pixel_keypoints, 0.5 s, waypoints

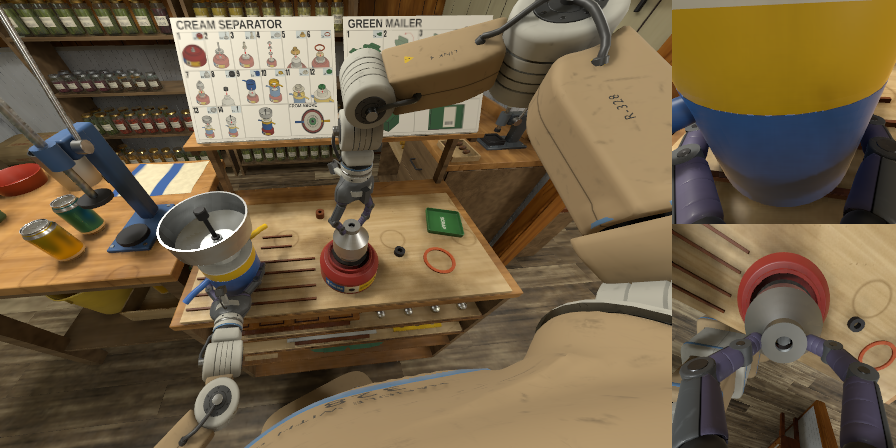R 39 3 545, 0 68 73, 83 -41 38, 36, tips 0 -27 146, 0 26 146. L -282 136 630, -25 -57 78, 97 -19 17, 126, tips 0 73 146, 0 -72 146. Base. Head -24 47. Camera 606, 0 -68 -73

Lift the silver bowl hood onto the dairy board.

R530371413516451433532442423t500520493i500471489 L395626501424563499374579502t500453505i500568498 B500500500
